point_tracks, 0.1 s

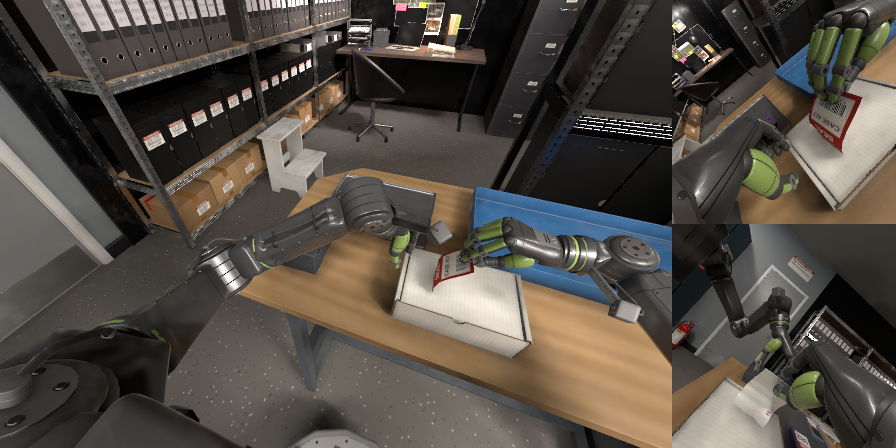R 254 65 489, -71 33 62, -65 -65 -39, 0, tips 16 41 124, 20 51 126, 4 50 126, -12 47 121, -28 49 109. L 140 65 542, 12 76 64, -58 58 -57, 35, tips 15 -22 124, 21 -71 126, 4 -72 125, -12 -72 121, -27 -75 109. Base. Head 20 43. Camera 548, 0 -73 -68
0: (544.1, 238.7, 0.414)
1: (470.0, 260.3, 0.493)
2: (465.3, 254.0, 0.485)
3: (0.016, 0.041, 0.124)
4: (0.020, 0.051, 0.126)
5: (0.004, 0.050, 0.126)
6: (-0.012, 0.047, 0.121)
7: (-0.028, 0.049, 0.109)
10: (403.8, 208.9, 0.465)
11: (395.3, 262.4, 0.526)
12: (406.6, 245.7, 0.557)
13: (0.015, -0.022, 0.124)
14: (0.021, -0.071, 0.126)
15: (0.004, -0.072, 0.125)
16: (-0.012, -0.072, 0.121)
17: (-0.027, -0.075, 0.109)
base: (0.000, 0.000, 0.000)
head: (0.351, 0.751)

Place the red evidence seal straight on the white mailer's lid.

0: (554.8, 249.5, 0.419)
1: (479.9, 269.3, 0.498)
2: (475.4, 263.2, 0.490)
3: (0.018, 0.057, 0.118)
4: (0.020, 0.039, 0.121)
5: (0.005, 0.045, 0.123)
10: (413.9, 212.5, 0.461)
11: (404.1, 265.9, 0.522)
12: (415.1, 249.0, 0.553)
13: (0.015, -0.022, 0.125)
17: (-0.027, -0.076, 0.110)
head: (0.349, 0.751)
